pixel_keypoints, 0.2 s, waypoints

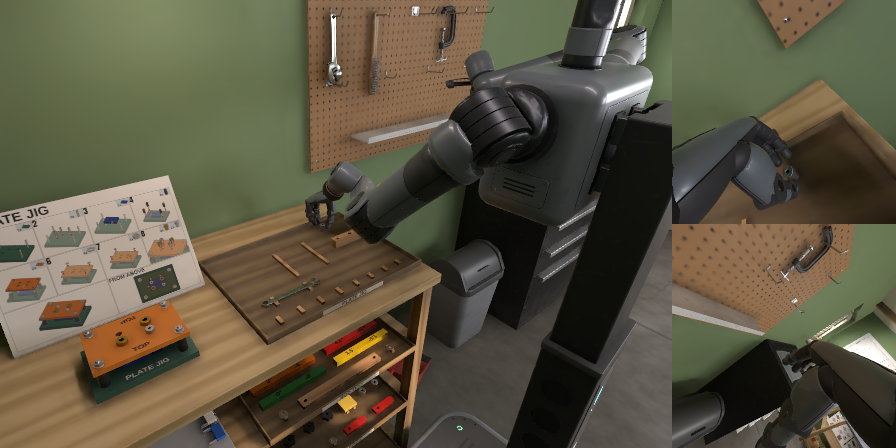R 480 -382 1383, 29 72 63, 28 -70 66, 96, tips 17 -13 122, 29 106 123, 6 107 125, -18 107 121. L -45 -6 1335, -1 88 48, 75 32 -57, 29, tips 17 -24 123, 26 -70 125, 6 -69 124, -13 -40 67. Base. Camera 687, 1 -87 -49

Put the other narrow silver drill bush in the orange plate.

R639277500t500500500i500500500m500500500r500500500 L485447502490502504481495500t500499500i500500500m500500500r500500501 B500500500
